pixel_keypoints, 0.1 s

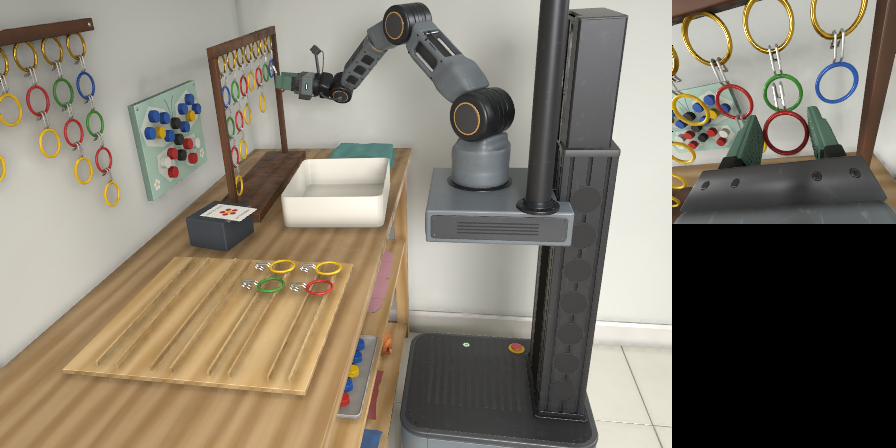R -165 -442 1741, -98 -15 12, 17 -40 90, 54. Base. Camera 580, -7 -91 -40

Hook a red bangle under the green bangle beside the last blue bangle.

R480298504439293507444288502
